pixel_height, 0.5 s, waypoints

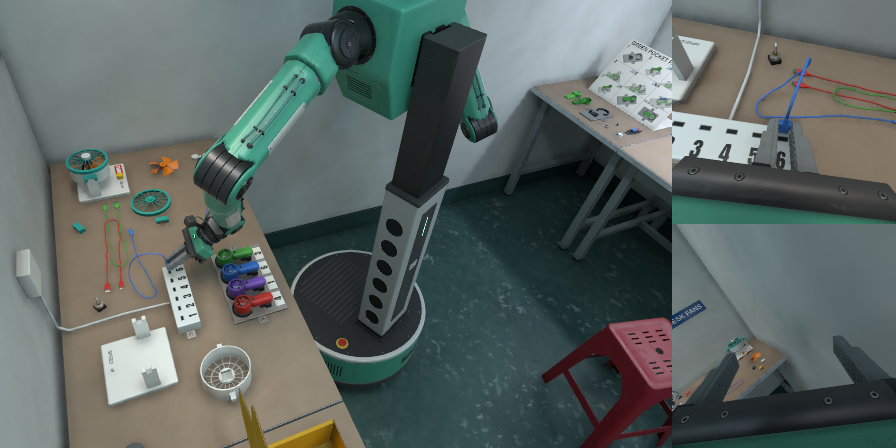R 199 779 1724, -99 7 11, 13 30 94, 110. L -366 1051 899, -75 57 -34, -41 1 91, 14. Base. Camera 1126, 7 69 72, 100 -9 0

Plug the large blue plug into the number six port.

R368058347500500500500 L171264060500499500486 B500500500
